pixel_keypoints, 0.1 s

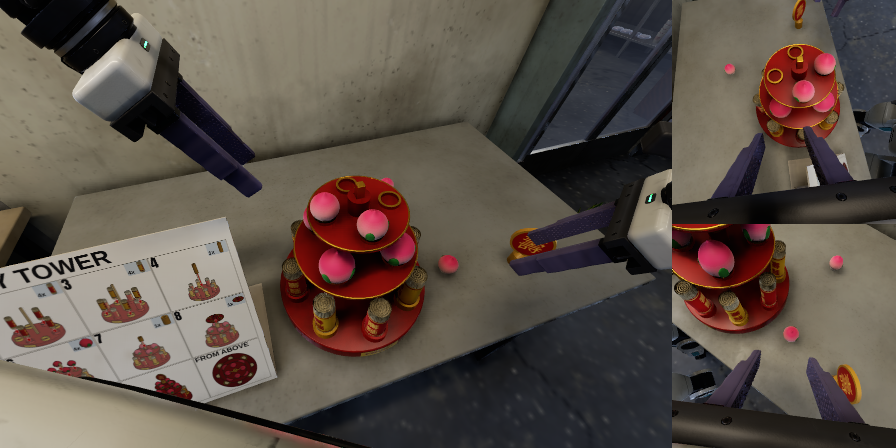R 306 42 429, -34 34 88, 69 -55 48, 68. L -118 -72 356, 44 46 77, 31 73 -61, 57. Base. Head 12 50. Camera 542, 0 -64 -77

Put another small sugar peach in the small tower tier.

R742497624656560592671511590 L279298521376440517374388515 B500500500
